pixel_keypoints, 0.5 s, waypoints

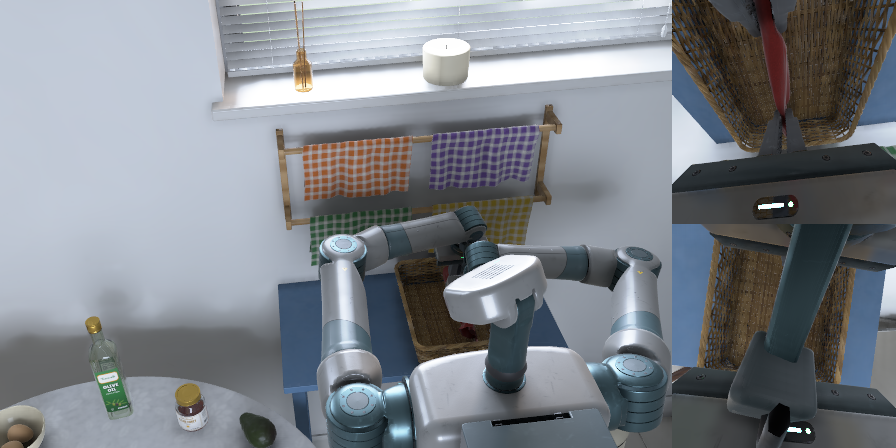R 328 226 1851, 1 57 82, 99 -10 5, 16. L 314 148 1961, 1 57 82, -99 10 -6, 8. Base. Camera 1364, -5 -81 -58

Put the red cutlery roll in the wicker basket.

R637601503624637503635636502 L624549502614584502621584502 B500500500
